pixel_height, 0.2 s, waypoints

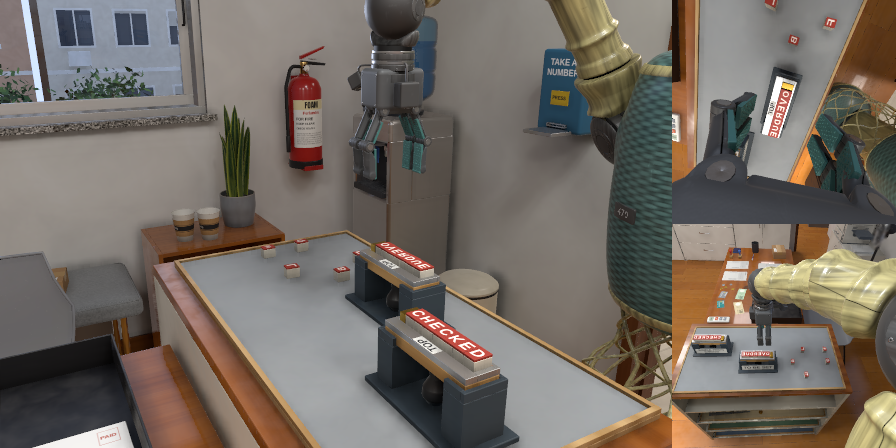R 83 194 903, -1 100 0, 89 1 46, 78. Camera 445, 0 31 95, 100 1 0

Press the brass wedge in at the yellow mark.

R398152275500500499502
